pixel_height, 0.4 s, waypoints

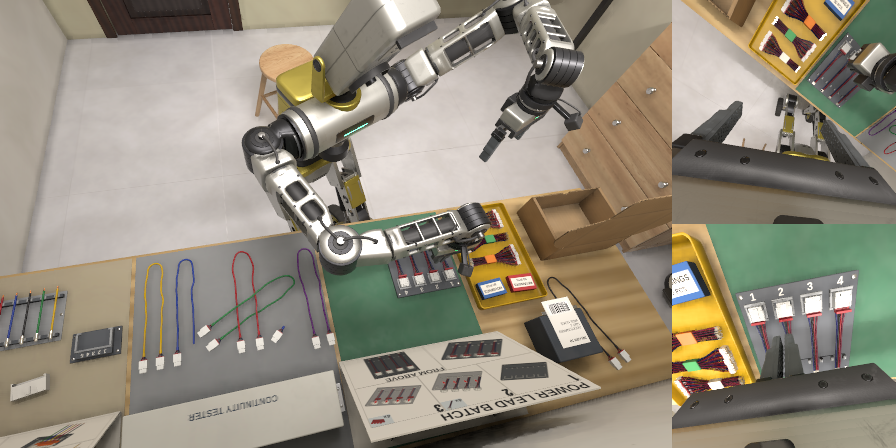R 339 846 361, 0 100 0, -96 0 -26, 5. L 435 609 550, 0 100 0, -80 0 -60, 110. Base. Camera 914, 7 88 47, 100 -8 0

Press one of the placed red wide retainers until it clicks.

R432262033500506500503 L501143305 B500500500
